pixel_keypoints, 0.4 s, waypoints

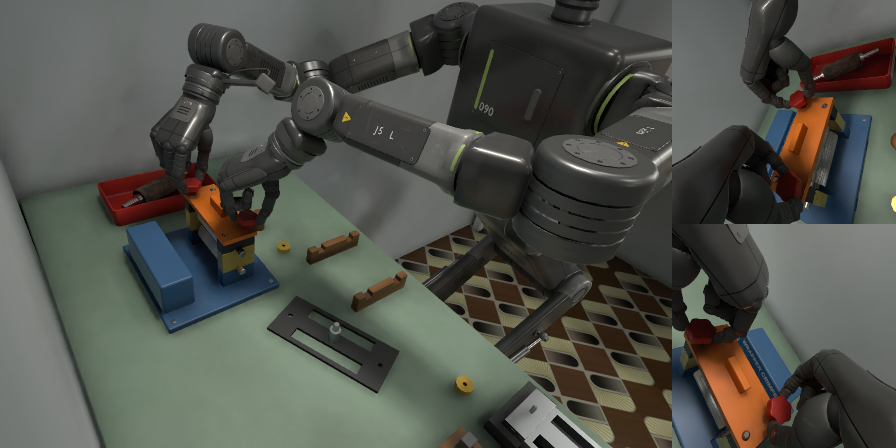R -245 -71 709, -14 79 60, -38 51 -77, 13, tips 14 28 124, 16 67 125, 6 44 70, -10 40 62, -21 40 56. L -140 -13 659, -14 80 59, 99 15 2, 13, tips 16 -27 124, 15 -67 125, 7 -44 69, -10 -40 61, -21 -40 55. Base. Camera 544, 14 -79 -60

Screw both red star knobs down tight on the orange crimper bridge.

R351336500362435488349437511t504520493i502479493m500500495r500501496l500501497 L412383498415490491406482507t501479493i504521493m500500495r500499496l500499497 B500501500
